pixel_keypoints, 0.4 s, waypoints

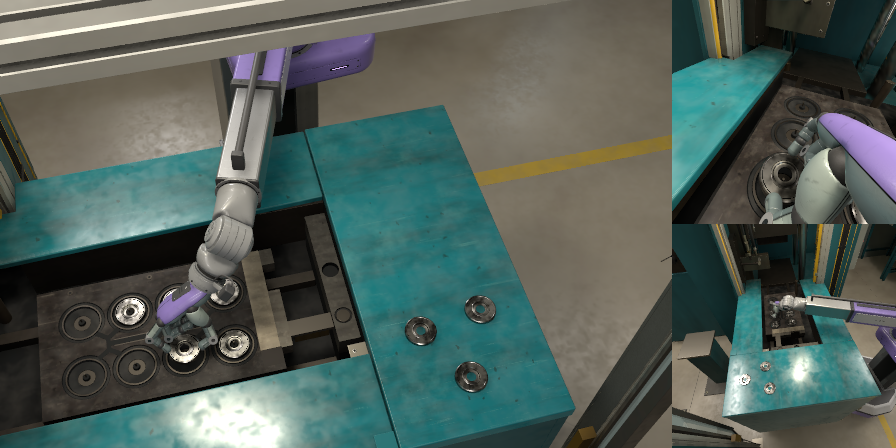R -269 227 1477, 10 88 46, -98 15 -8, 24, tips 17 16 109, 16 78 105, 7 33 70, -8 29 64, -17 31 57. Base. Camera 1475, 1 -57 -82

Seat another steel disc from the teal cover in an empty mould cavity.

R337606504358687503341691504t501521493i504479492m500500500r500500499l501500501 B500500500
